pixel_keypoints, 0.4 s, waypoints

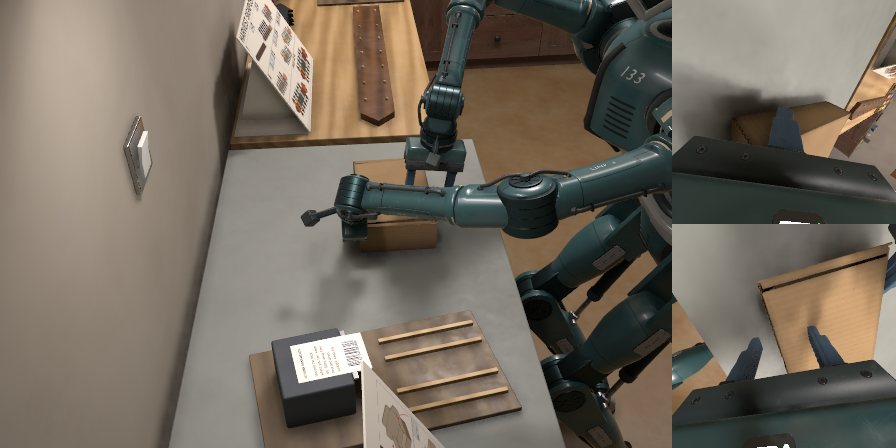R 183 -58 1423, -7 78 62, -100 -5 -5, 64. L 34 -5 1429, 1 21 98, -4 -98 21, 0. Base. Camera 927, -5 -78 -62

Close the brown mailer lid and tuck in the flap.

R594386504610461502572463506 L517474500515486500516504499 B500500500
